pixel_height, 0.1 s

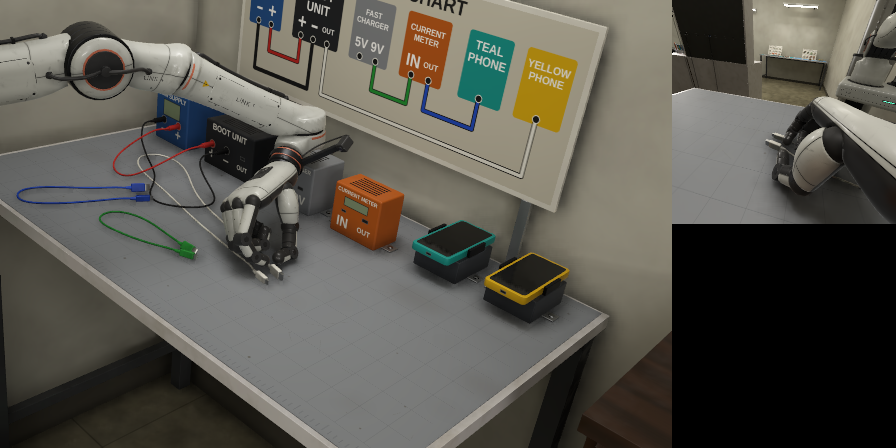R -17 670 1174, 22 83 -52, -70 -23 -67, 1, tips 25 52 153, 25 86 156, 9 62 106, -14 57 94, -30 55 84. Base. Camera 674, 6 44 90, 99 -14 0

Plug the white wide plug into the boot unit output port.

R268272000497501502509t498492503i500500500m500500500r500500500l501500500 B500500500
